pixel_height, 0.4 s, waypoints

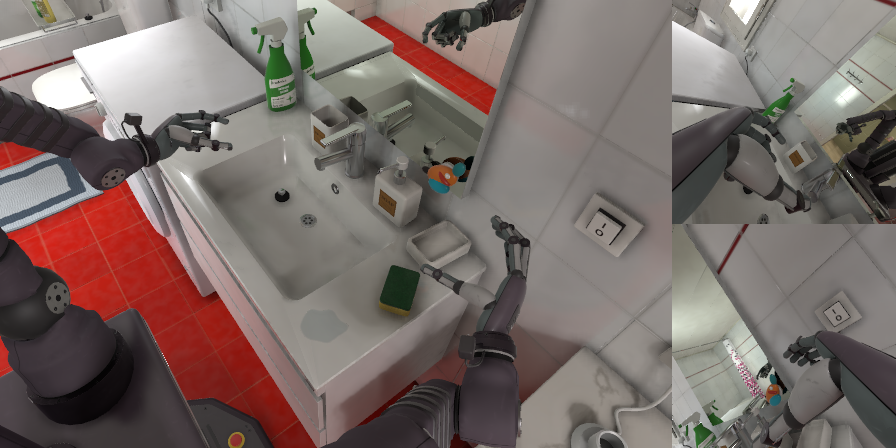R 207 574 425, -38 10 92, 84 -39 39, 114, tips 15 -24 137, 21 109 141, 4 109 141, -13 110 136, -28 111 118. L -235 615 756, 95 24 20, 23 -9 -97, 53, tips 15 6 142, 15 -89 141, 7 -35 80, -9 -32 70, -22 -32 63. Camera 919, 1 77 64, 100 -1 0

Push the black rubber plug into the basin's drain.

R461247345500500500500 L235156220498508536482t500489498i500519500m500500500r500500500l500500500
